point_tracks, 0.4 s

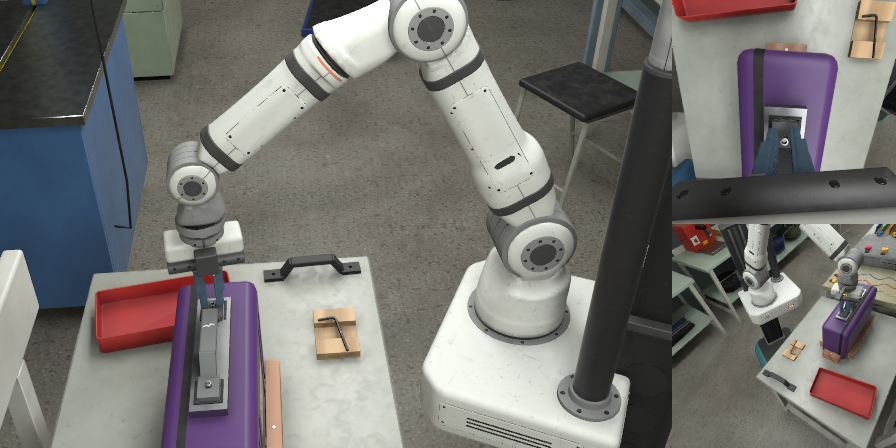R -190 111 1245, 2 81 59, 97 -15 17, 13. Base. Camera 1793, -2 -81 -59
0: (201.0, 233.0, 1.174)
1: (199.7, 297.8, 1.242)
2: (221.1, 294.2, 1.248)
base: (0.000, 0.000, 0.000)

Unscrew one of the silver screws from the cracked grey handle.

0: (204.6, 233.1, 1.173)
1: (206.4, 292.1, 1.252)
2: (221.4, 300.7, 1.235)
base: (0.000, 0.000, -0.001)
